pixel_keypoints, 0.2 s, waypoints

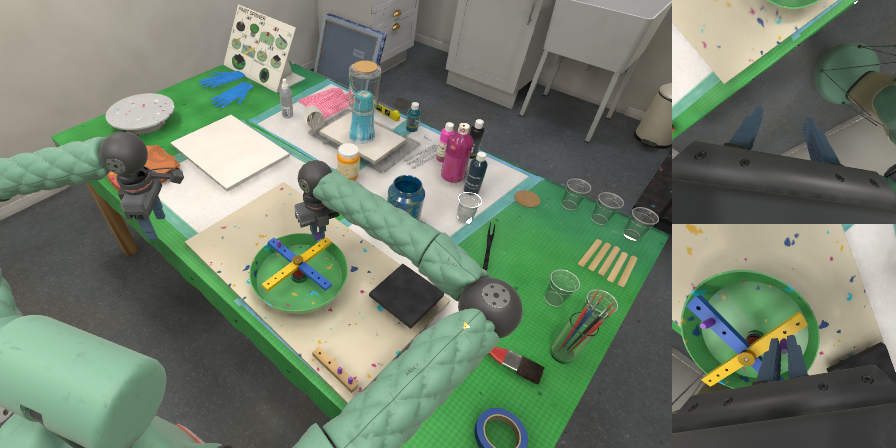R -50 31 1222, 0 69 72, 92 -29 27, 11. L -430 1 1036, 1 70 72, 0 72 -70, 57. Base. Camera 1061, 0 -69 -72

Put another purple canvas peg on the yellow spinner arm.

R480474506478520507486517505 L303442499315517499325482499 B500500500
